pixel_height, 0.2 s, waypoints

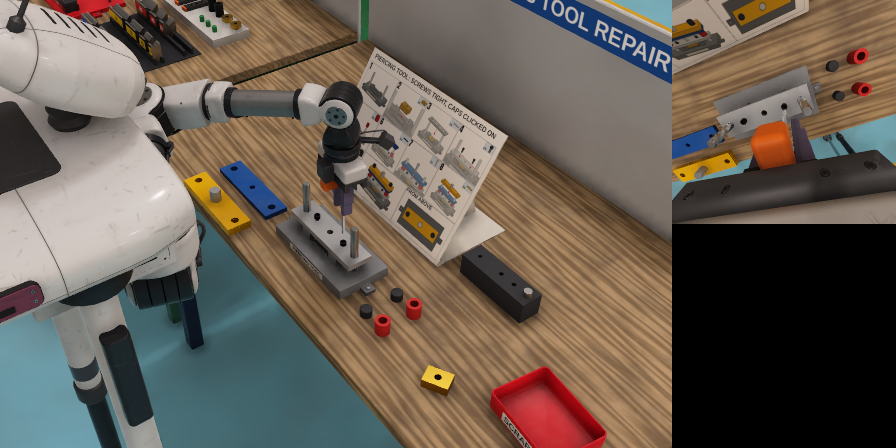R 6 972 1163, 1 100 1, 45 0 -89, 21. Base. Camera 1140, 0 66 75, 100 1 0

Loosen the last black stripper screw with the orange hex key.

R342204164500500500479 B500500500
